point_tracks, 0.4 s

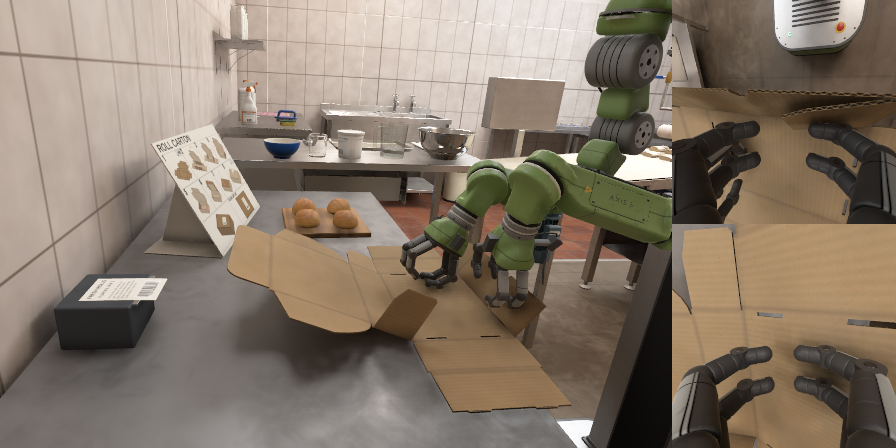R 177 121 934, -54 82 20, 83 47 31, 20, tips 18 -19 131, 18 18 131, -18 18 131, -18 -18 131. L 301 128 830, -10 79 61, 7 61 -79, 47, tips 19 31 131, 18 -32 131, -18 -32 131, -18 32 131. Base. Camera 404, 5 -94 -33
0: (448.4, 233.7, 0.909)
1: (408.9, 274.4, 0.927)
2: (423.2, 282.3, 0.940)
3: (0.018, -0.019, 0.131)
4: (0.018, 0.018, 0.131)
5: (-0.018, 0.018, 0.131)
6: (-0.018, -0.018, 0.131)
10: (511.1, 242.1, 0.757)
11: (496.0, 302.1, 0.804)
12: (483.9, 276.8, 0.856)
13: (0.019, 0.031, 0.131)
14: (0.018, -0.032, 0.131)
15: (-0.018, -0.032, 0.131)
16: (-0.018, 0.032, 0.131)
base: (0.000, 0.000, 0.000)

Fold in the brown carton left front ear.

0: (449.4, 241.9, 0.916)
1: (408.5, 281.0, 0.934)
2: (424.8, 290.2, 0.948)
4: (0.018, 0.025, 0.135)
5: (-0.018, 0.030, 0.135)
10: (507.7, 228.7, 0.721)
11: (498.0, 297.7, 0.749)
12: (482.2, 274.7, 0.808)
13: (0.018, 0.031, 0.131)
